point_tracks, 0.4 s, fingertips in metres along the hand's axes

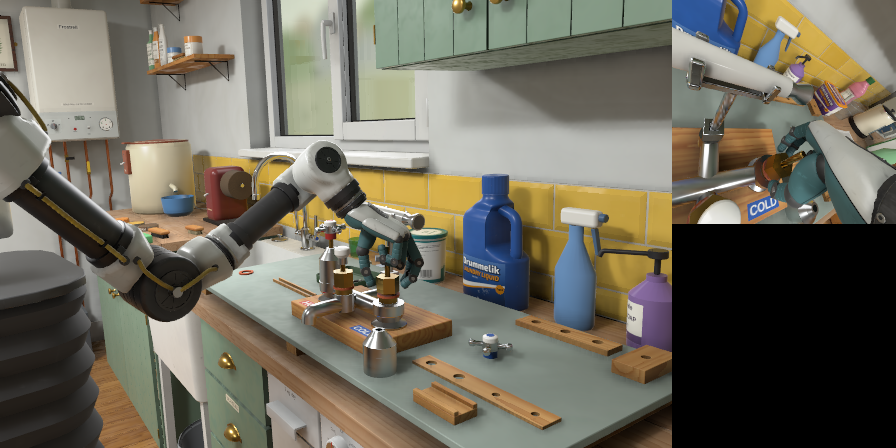R 88 93 970, 4 98 18, 99 -3 -11, 42, tips 15 18 124, 24 74 125, 6 75 125, -10 40 62, -22 40 56. Base. Camera 416, -4 -98 -18
0: (385.0, 208.1, 0.949)
1: (368.7, 278.4, 0.974)
2: (405.5, 277.9, 0.967)
3 thumb: (0.015, 0.018, 0.124)
4 index: (0.024, 0.074, 0.125)
5 middle: (0.006, 0.075, 0.125)
6 ring: (-0.010, 0.040, 0.062)
7 little: (-0.022, 0.040, 0.056)
base: (0.000, 0.000, 0.000)

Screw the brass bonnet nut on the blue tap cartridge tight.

0: (385.6, 208.2, 0.949)
1: (376.4, 282.7, 0.948)
2: (398.2, 274.0, 0.994)
4 index: (0.024, 0.075, 0.125)
6 ring: (-0.010, 0.040, 0.066)
7 little: (-0.022, 0.040, 0.058)
